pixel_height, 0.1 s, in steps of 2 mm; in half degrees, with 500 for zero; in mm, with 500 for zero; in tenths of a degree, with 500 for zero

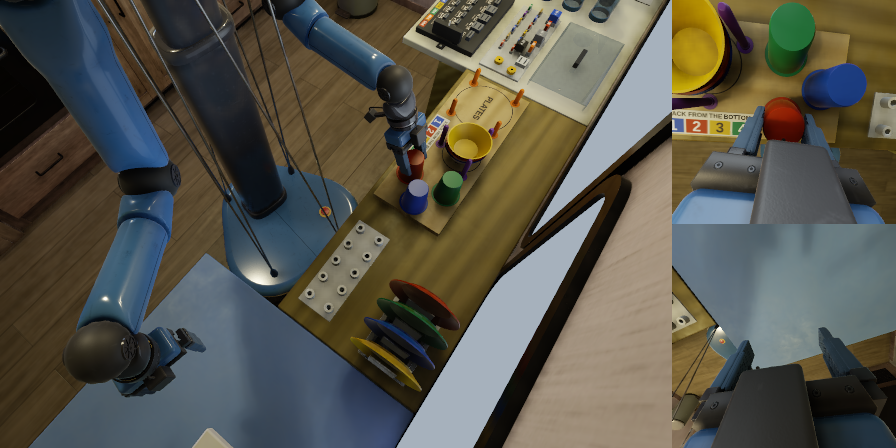R -312 728 52, 0 100 0, -75 0 -66, 94. L 166 839 537, 29 92 -26, -67 0 -74, 53. Base. Camera 1671, -3 91 40, 100 3 0

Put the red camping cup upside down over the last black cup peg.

R173364472 L412161416500500500529 B500500500
